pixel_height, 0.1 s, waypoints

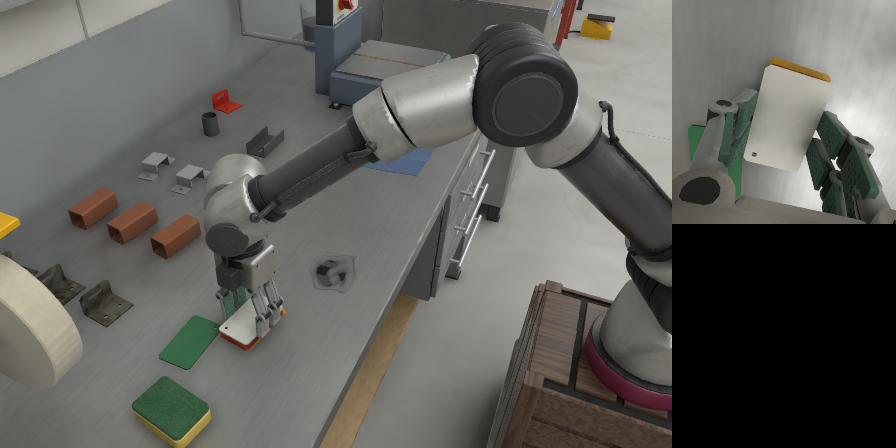R -135 698 648, -1 100 0, 84 1 -54, 59. Camera 730, 0 62 78, 100 -1 0

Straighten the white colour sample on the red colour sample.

R250316021500500500495
